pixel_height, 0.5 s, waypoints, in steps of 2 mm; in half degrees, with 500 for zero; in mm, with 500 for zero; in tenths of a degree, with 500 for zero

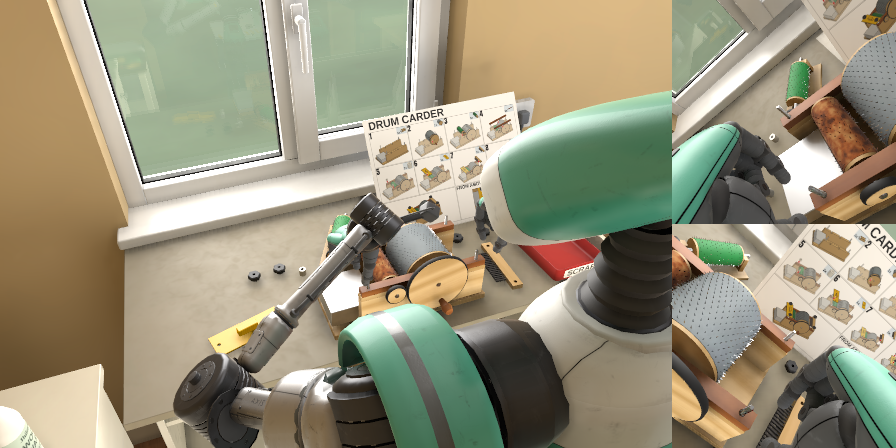R 276 658 817, 1 100 0, -39 1 92, 17, tips 15 24 124, 15 69 125, 6 43 74, -10 40 66, -22 39 60. L 13 647 726, -2 100 0, 34 1 -94, 17, tips 15 -24 124, 16 -70 125, 6 -44 74, -10 -40 66, -21 -39 60. Base. Camera 1655, -3 59 80, 100 5 0

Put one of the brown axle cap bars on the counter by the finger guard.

R487238501500509500501t500500500i500501500m500500500r500500500l500500500 L361272502499499500501t500500500i500500500m500500500r500500500l500500500 B500500500
